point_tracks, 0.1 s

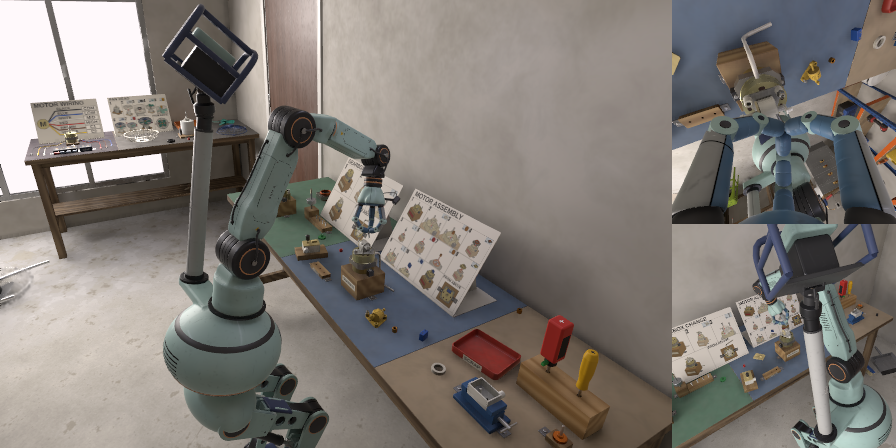R 107 29 1445, -8 100 2, -18 1 -98, 3, tips 0 -8 132, 9 5 133, -10 5 133. Base. Camera 865, 1 -90 -43
0: (371.0, 195.2, 1.443)
1: (368.3, 231.8, 1.457)
2: (367.5, 232.0, 1.434)
3: (0.000, -0.008, 0.132)
4: (0.009, 0.005, 0.133)
5: (-0.010, 0.005, 0.133)
base: (0.000, 0.000, 0.000)

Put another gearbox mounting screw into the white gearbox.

0: (367.1, 194.4, 1.475)
1: (365.0, 230.3, 1.485)
2: (364.6, 230.3, 1.466)
3: (0.000, -0.006, 0.131)
4: (0.005, 0.003, 0.131)
5: (-0.006, 0.003, 0.131)
